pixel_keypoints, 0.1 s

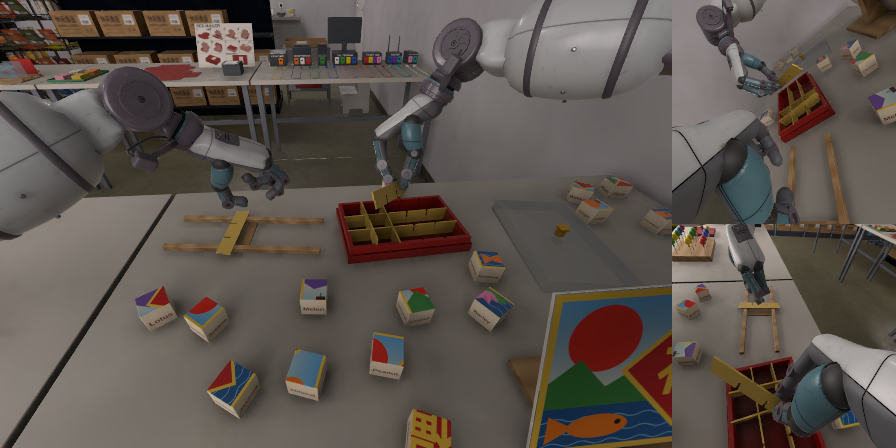R 130 -89 589, 8 97 24, -86 -6 51, 0, tips 22 47 153, 31 64 154, 6 63 155. L -160 -47 575, 5 66 75, -94 29 -19, 20, tips 24 -30 134, 25 -86 136, 9 -55 92. Base. Camera 429, 0 -77 -63

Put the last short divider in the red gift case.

R568347493571435529559434523t504532486i498479490m501488494 L387397567392474545414471536t500500500i500500500m500500500 B500500500
